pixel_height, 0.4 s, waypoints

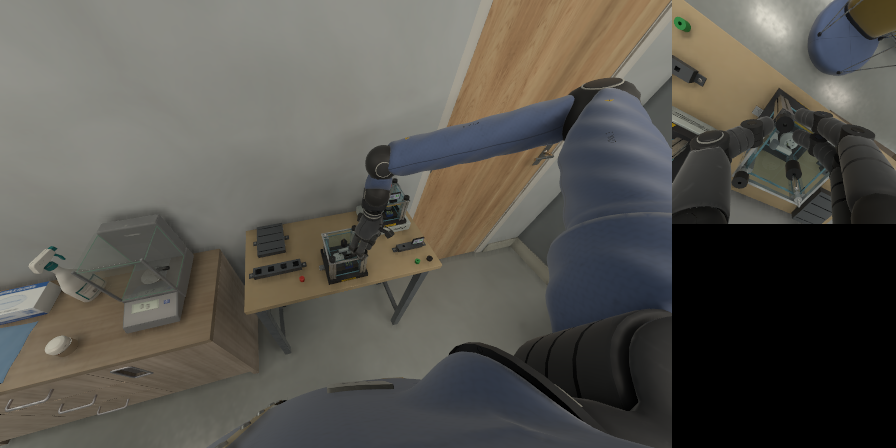R 105 693 490, -4 100 -4, -69 -6 -72, 25, tips 0 -25 176, 15 23 177, -15 23 177. Base. Head -14 48. Camera 859, 0 75 67, 100 0 0

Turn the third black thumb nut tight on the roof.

R364248168500452499502t500500500i500501501m500501500 B500500500 E500500
